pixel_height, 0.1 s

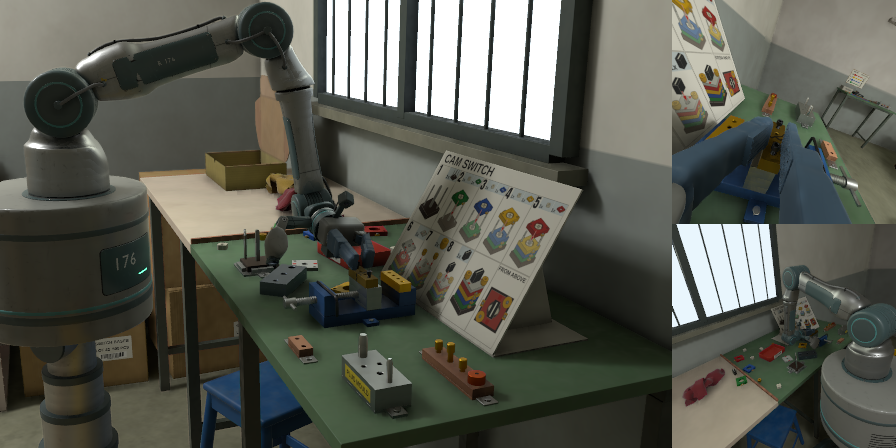R 40 409 1310, 35 17 -92, -93 -8 -37, 16. Base. Camera 509, 0 25 97, 100 -1 0

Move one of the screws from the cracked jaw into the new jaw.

R355259099500500500494 B500500500
